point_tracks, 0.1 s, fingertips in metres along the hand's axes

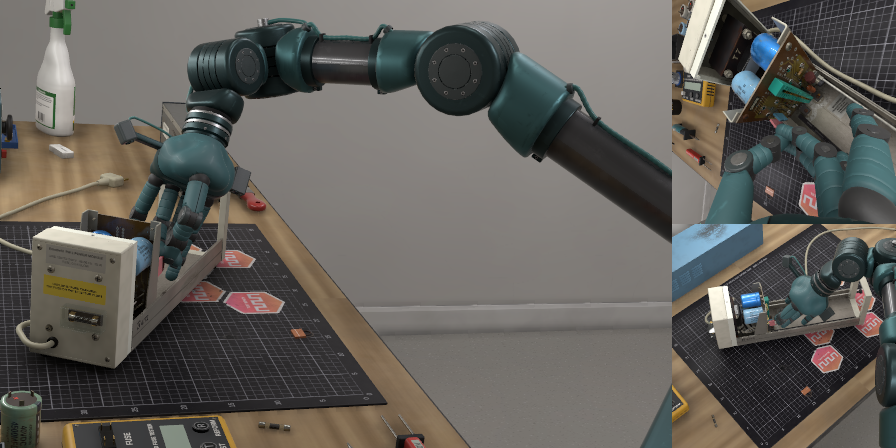R -197 32 1247, -24 92 -31, -49 16 86, 0, tips 0 -2 142, 35 78 145, 12 -2 143, -12 4 145, -35 78 145. Camera 521, 11 -95 -30
0: (197.2, 158.9, 1.283)
1: (172.2, 248.7, 1.238)
2: (166.3, 251.0, 1.255)
3 thumb: (0.000, -0.002, 0.142)
4 index: (0.035, 0.078, 0.145)
5 middle: (0.012, -0.002, 0.143)
6 ring: (-0.012, 0.004, 0.145)
7 little: (-0.035, 0.078, 0.145)

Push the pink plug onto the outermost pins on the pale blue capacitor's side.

0: (195.6, 160.9, 1.282)
1: (170.6, 250.9, 1.236)
2: (164.7, 253.2, 1.253)
3 thumb: (0.000, 0.005, 0.138)
5 middle: (0.012, -0.005, 0.142)
6 ring: (-0.012, -0.005, 0.142)
